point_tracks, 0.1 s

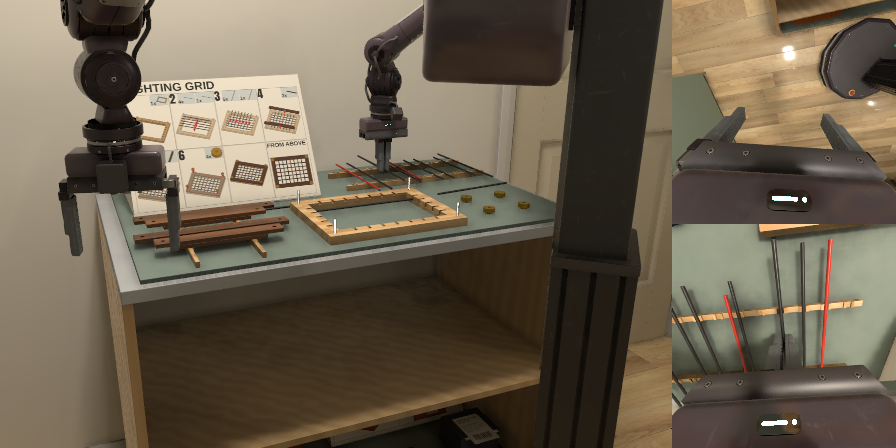R 116 -144 1691, 1 95 32, -93 13 -35, 4. L -267 24 863, 1 95 32, 99 -4 11, 110. Base. Camera 463, 0 -95 -32
0: (382.6, 116.9, 1.652)
1: (386.1, 164.5, 1.695)
2: (377.4, 165.4, 1.686)
10: (114.5, 148.8, 0.825)
11: (177.1, 239.2, 0.871)
12: (71.8, 244.1, 0.856)
base: (0.000, 0.000, 0.000)

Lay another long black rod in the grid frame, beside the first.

0: (383.4, 102.9, 1.634)
1: (386.1, 151.5, 1.677)
2: (378.9, 152.3, 1.669)
10: (114.7, 148.7, 0.825)
11: (177.3, 239.1, 0.871)
12: (72.0, 244.0, 0.856)
